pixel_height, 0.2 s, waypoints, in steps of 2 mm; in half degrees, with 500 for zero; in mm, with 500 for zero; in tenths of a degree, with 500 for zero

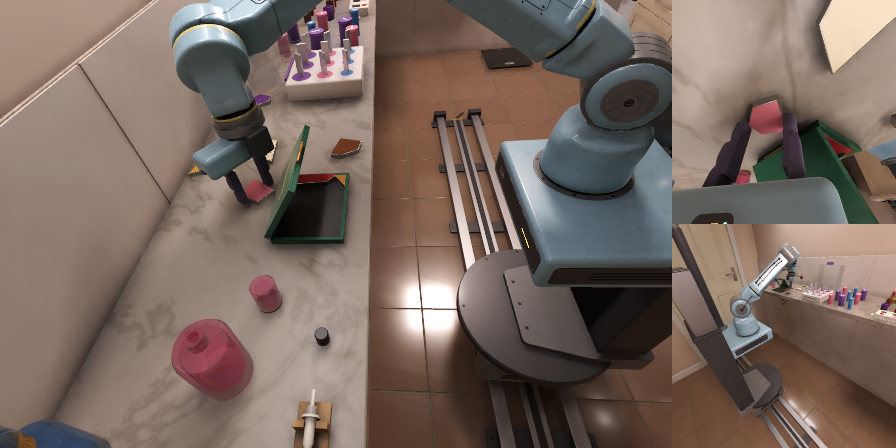R -157 352 427, 9 99 -9, 69 1 72, 39. Base. Camera 1261, -9 74 67, 99 12 0

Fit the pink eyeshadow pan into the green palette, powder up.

R261174459500500500495 B500500500
